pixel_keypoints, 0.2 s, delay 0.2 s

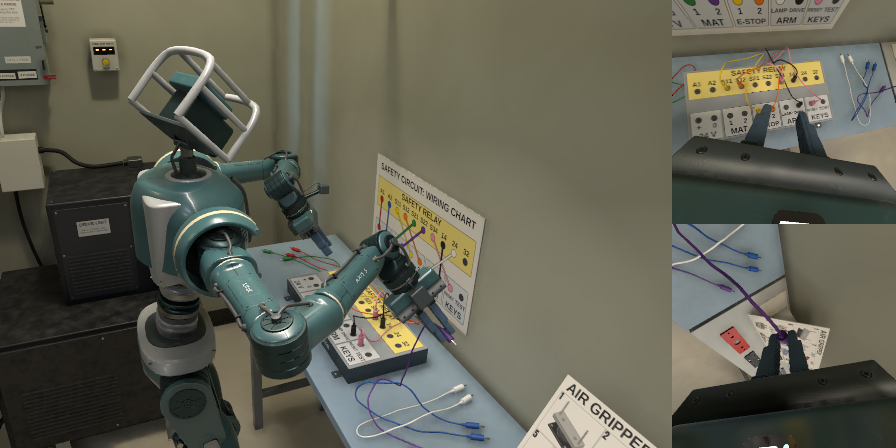R 211 211 1062, 62 78 13, 77 -63 12, 13. L -24 60 1420, 56 74 37, 5 42 -91, 36. Base. Camera 1774, 3 -91 -42

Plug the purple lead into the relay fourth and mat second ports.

R565525449600598466608588460 L460469505487528506486514506 B500500500
